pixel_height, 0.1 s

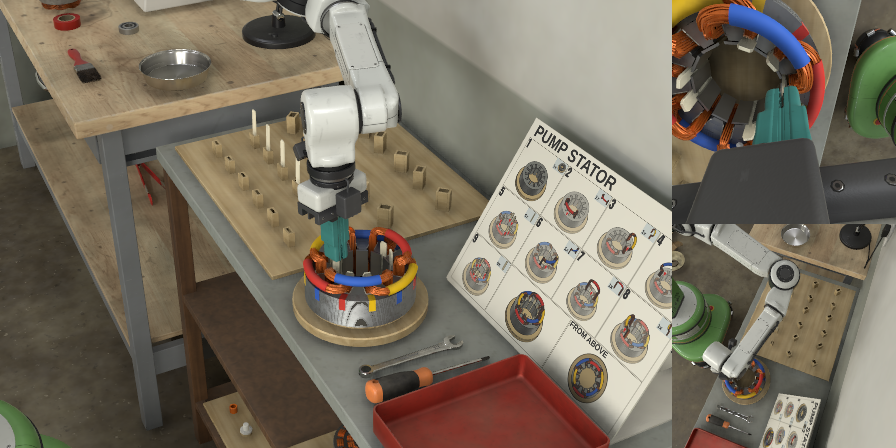R -9 875 1264, 4 100 -3, -76 1 -65, 2. Base. Camera 1007, -1 55 84, 100 1 0

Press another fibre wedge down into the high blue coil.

R335252125500500500498
